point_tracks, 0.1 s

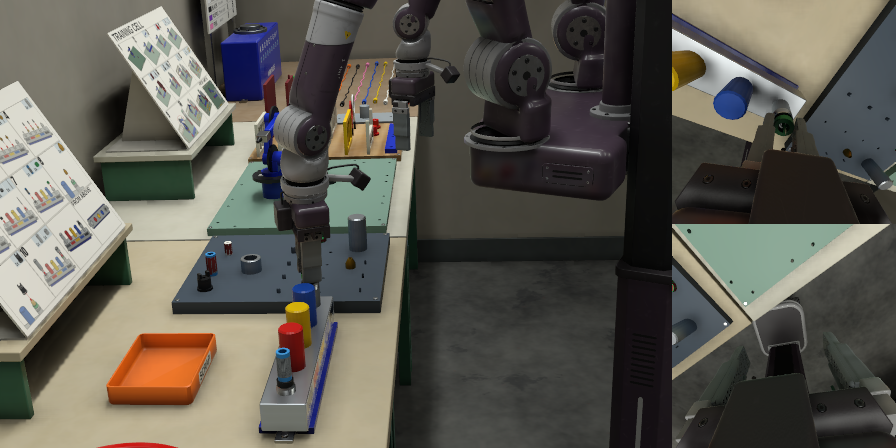R 154 -170 1843, 6 93 35, 50 -33 80, 94. L -41 68 1427, 3 89 45, -25 -43 87, 25. Base. Camera 648, -6 -94 -35
0: (412.0, 75.2, 1.801)
1: (400.9, 143.7, 1.798)
2: (426.4, 128.6, 1.889)
10: (304.7, 196.4, 1.373)
11: (305.0, 261.2, 1.447)
12: (311.6, 275.2, 1.408)
base: (0.000, 0.000, 0.000)

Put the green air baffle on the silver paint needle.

0: (411.9, 75.2, 1.802)
1: (400.8, 143.6, 1.798)
2: (426.3, 128.7, 1.889)
10: (303.3, 194.2, 1.382)
11: (306.6, 265.1, 1.439)
12: (309.5, 270.6, 1.420)
